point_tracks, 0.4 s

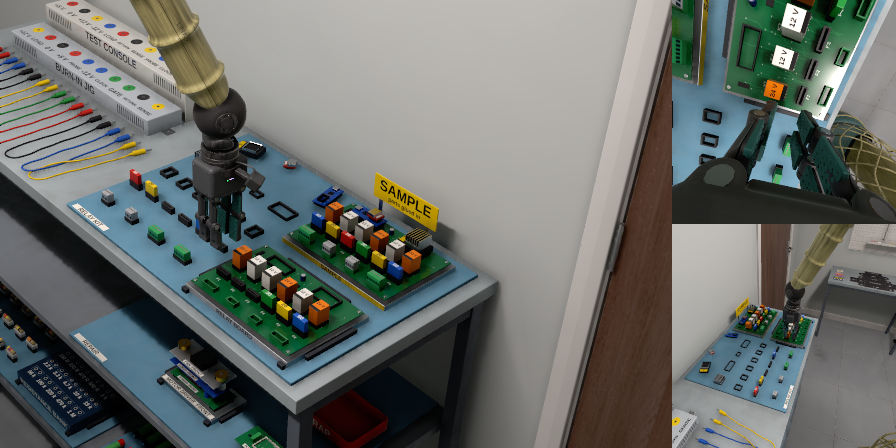R -202 11 1839, -6 84 55, -72 35 -60, 29. Base. Camera 1147, 6 -83 -56
0: (219.0, 170.2, 1.774)
1: (230.2, 224.7, 1.854)
2: (208.1, 234.6, 1.824)
base: (0.000, 0.000, 0.000)

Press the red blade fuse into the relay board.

0: (188.9, 143.4, 1.841)
1: (200.8, 197.0, 1.922)
2: (179.1, 206.1, 1.893)
